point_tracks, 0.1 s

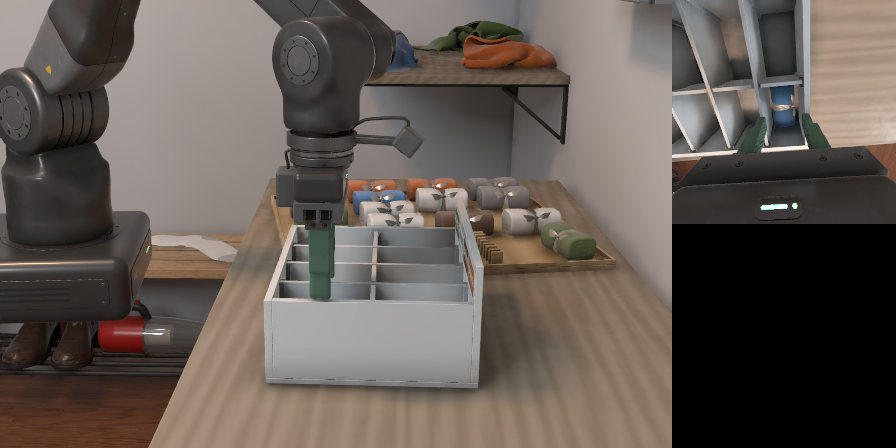R -14 54 936, 0 96 28, -6 28 -96, 51. Base. Camera 419, 0 -96 -28
0: (320.9, 161.4, 0.902)
1: (323.8, 263.9, 0.970)
2: (318.8, 287.1, 0.902)
base: (0.000, 0.000, 0.000)

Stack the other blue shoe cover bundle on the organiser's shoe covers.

0: (322.2, 149.0, 0.901)
1: (325.0, 252.5, 0.969)
2: (320.1, 274.8, 0.901)
